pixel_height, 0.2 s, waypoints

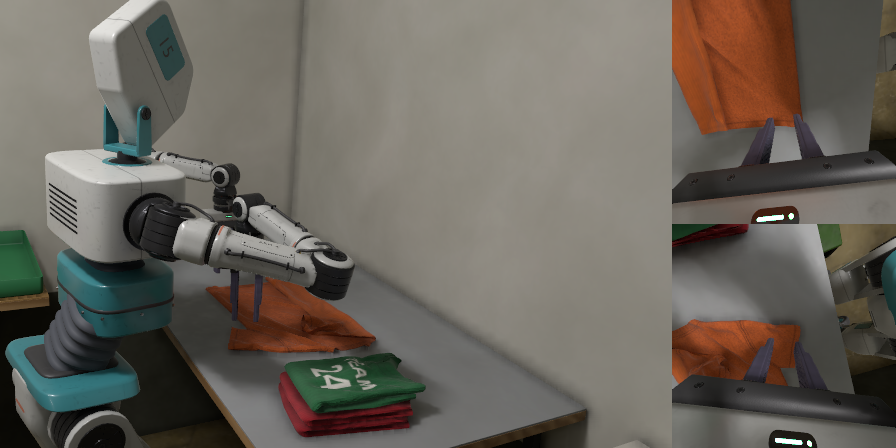R -161 644 1486, 0 100 2, -100 0 -1, 38. L -260 649 1817, 3 100 -2, -85 1 -52, 36. Base. Camera 725, 2 27 96, 100 -8 0

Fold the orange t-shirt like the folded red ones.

R241316077497488500500 L216266072502500503503
